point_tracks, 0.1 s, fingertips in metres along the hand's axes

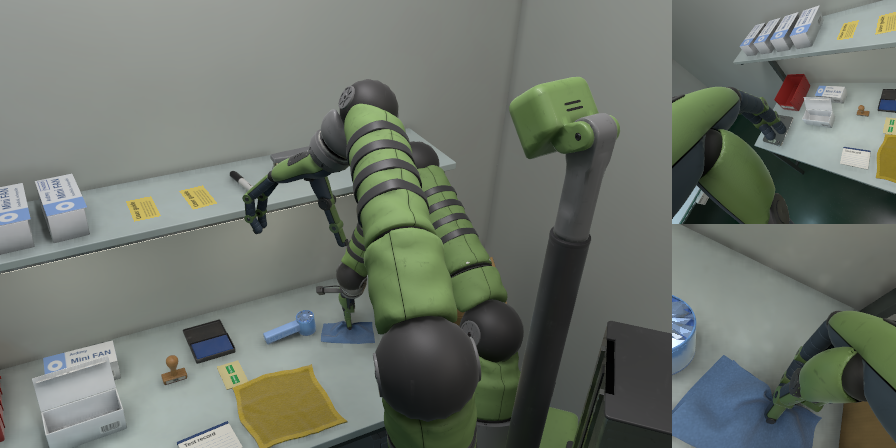R 38 278 1927, 8 88 47, -4 -47 88, 0, tips 16 33 147, 16 48 143, 7 36 69. L -55 12 1063, -1 85 53, 94 19 -28, 118, tips 15 27 141, 23 -110 144, 6 -110 144. Camera 1283, 1 -85 -53
0: (345.5, 285.9, 1.870)
1: (348.7, 323.6, 1.918)
2: (348.3, 319.3, 1.935)
3 thumb: (0.016, 0.033, 0.147)
4 index: (0.016, 0.048, 0.143)
5 middle: (0.007, 0.036, 0.069)
10: (298.3, 161.5, 1.000)
11: (341.5, 239.0, 1.044)
12: (259.4, 222.2, 1.083)
13 thumb: (0.015, 0.027, 0.141)
14 index: (0.023, -0.110, 0.144)
15 middle: (0.006, -0.110, 0.144)

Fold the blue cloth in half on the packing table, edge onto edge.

0: (345.4, 286.6, 1.875)
1: (348.5, 324.1, 1.923)
2: (348.1, 319.9, 1.941)
3 thumb: (0.016, 0.041, 0.146)
4 index: (0.017, 0.041, 0.140)
5 middle: (0.007, 0.036, 0.066)
10: (298.3, 161.6, 1.000)
11: (341.5, 239.1, 1.044)
12: (259.4, 222.3, 1.083)
